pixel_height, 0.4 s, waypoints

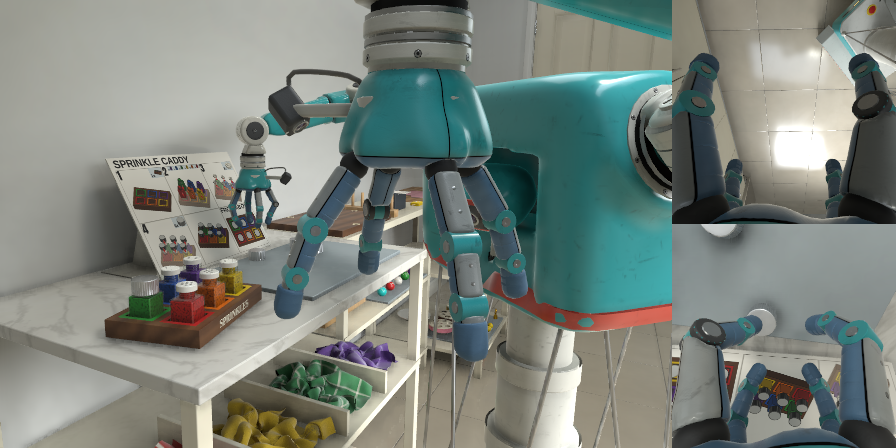R -196 221 1221, 0 100 0, -91 0 -42, 54, tips 0 -34 123, 33 0 124, 0 34 124, -33 0 123. L 44 95 297, 0 100 0, -27 0 96, 126, tips 0 73 123, 73 0 123, 0 -73 123, -73 0 123. Base. Camera 335, 0 18 98, 100 -1 0

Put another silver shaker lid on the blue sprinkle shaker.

R255227090500472499499t500500500i500500500m500500500r500500500 L407289240 B500500500
